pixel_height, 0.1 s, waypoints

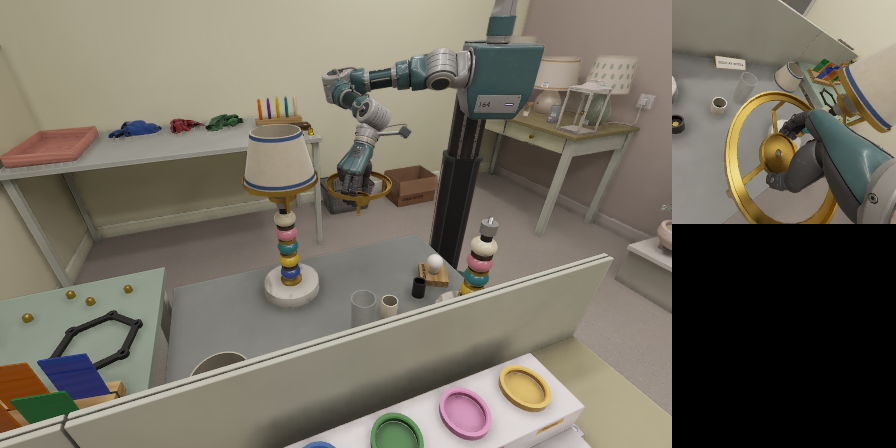R 55 406 821, -1 100 0, -53 -1 -85, 61, tips 15 8 124, 24 84 126, 6 84 125, -10 43 56, -22 42 51. Base. Camera 659, -1 52 86, 100 1 0

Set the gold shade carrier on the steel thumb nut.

R368193271500495499486t501524497i499487499m500488498r500500500l500500500 B500500501
